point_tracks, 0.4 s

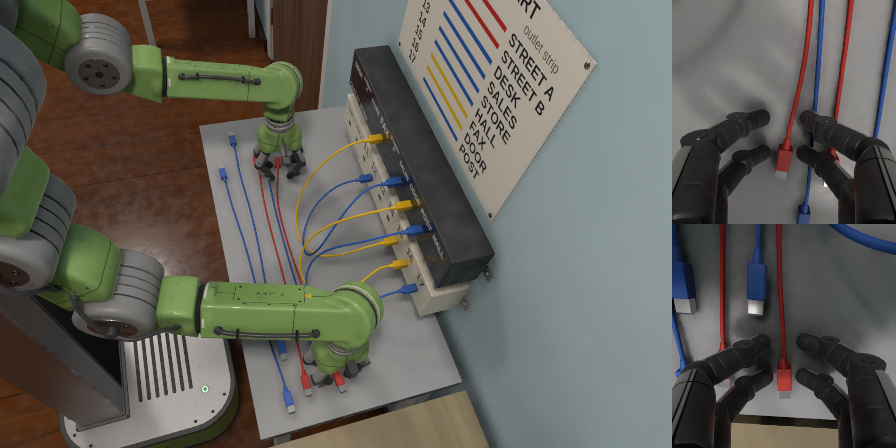R -3 263 917, -9 54 84, 92 -27 28, 22, tips 19 -19 146, 18 19 146, -18 18 147, -18 -19 146. L -130 -127 1151, -9 54 84, -97 12 -19, 25, tips 18 21 147, 18 -20 147, -18 -20 146, -18 20 146. Base. Camera 925, 10 -54 -84
0: (340.4, 344.0, 0.816)
1: (323.1, 369.9, 0.911)
2: (344.0, 361.8, 0.923)
3: (0.019, -0.019, 0.146)
4: (0.018, 0.019, 0.146)
5: (-0.018, 0.018, 0.147)
6: (-0.018, -0.019, 0.146)
10: (278.6, 132.2, 1.050)
11: (269.0, 169.1, 1.147)
12: (288.4, 167.1, 1.155)
13: (0.018, 0.021, 0.147)
14: (0.018, -0.020, 0.147)
15: (-0.018, -0.020, 0.146)
16: (-0.018, 0.020, 0.146)
base: (0.000, 0.000, 0.000)

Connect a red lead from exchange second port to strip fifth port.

0: (340.1, 343.0, 0.818)
1: (323.1, 368.7, 0.913)
2: (343.4, 360.9, 0.924)
3: (0.019, -0.016, 0.146)
4: (0.018, 0.017, 0.146)
5: (-0.018, 0.016, 0.147)
6: (-0.018, -0.017, 0.146)
10: (278.1, 131.9, 1.053)
11: (268.6, 168.6, 1.149)
12: (287.8, 166.9, 1.157)
13: (0.018, 0.018, 0.147)
14: (0.018, -0.018, 0.147)
15: (-0.018, -0.019, 0.147)
16: (-0.018, 0.019, 0.147)
